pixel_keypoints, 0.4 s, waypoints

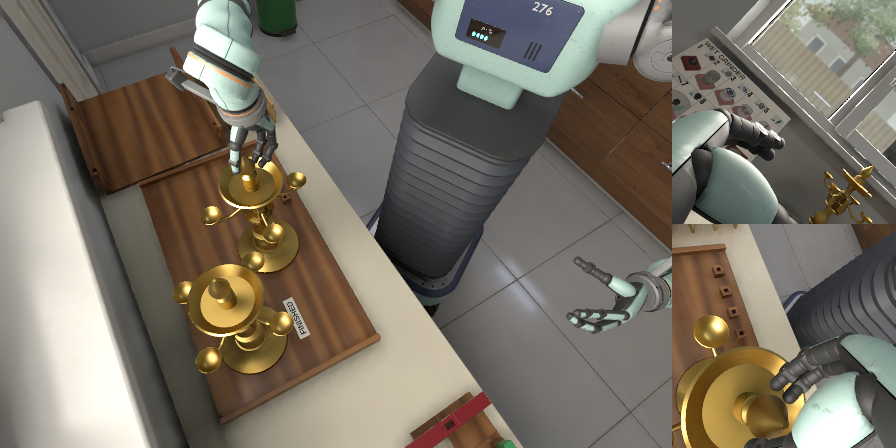R -143 -99 642, -30 76 58, 53 -38 76, 39, tips 12 14 104, 20 65 105, 5 65 105. L 383 100 619, -92 -38 8, 36 -76 54, 81, tips 13 10 103, 18 -89 104, 3 -89 105. Camera 829, 2 -49 -87

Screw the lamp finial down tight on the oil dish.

R395296508410420494410397507t500500500i500500500m500500500 L815639500
